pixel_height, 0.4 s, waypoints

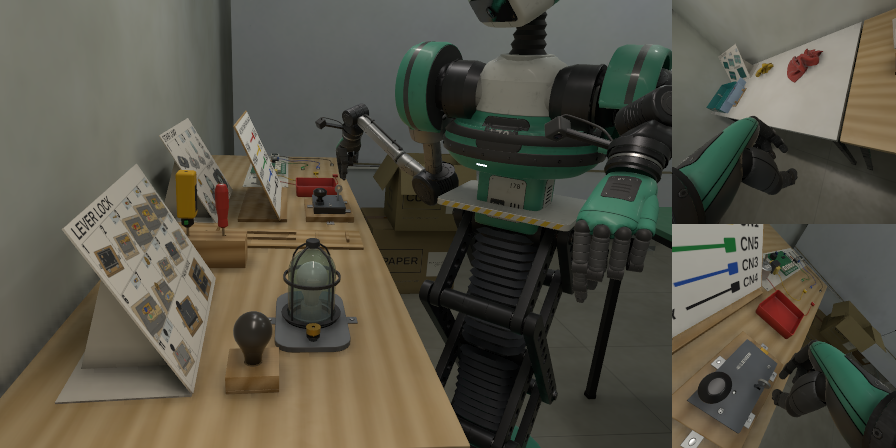R 35 359 1627, 2 100 -6, -17 6 98, 8, tips 15 30 124, 15 64 126, 7 43 73, -10 40 64, -22 40 59. L 310 248 566, 1 100 0, 62 0 79, 15, tips 15 -26 125, 15 -68 126, 6 -43 74, -10 -40 66, -21 -39 59. Base. Camera 488, 1 31 95, 100 -4 0

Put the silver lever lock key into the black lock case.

R362162168500500500500t500500500i500500500m500501501r500500501l500500501 L586283240500500500501t501501500i500500500m500500500r500500500l500499499 B500500500
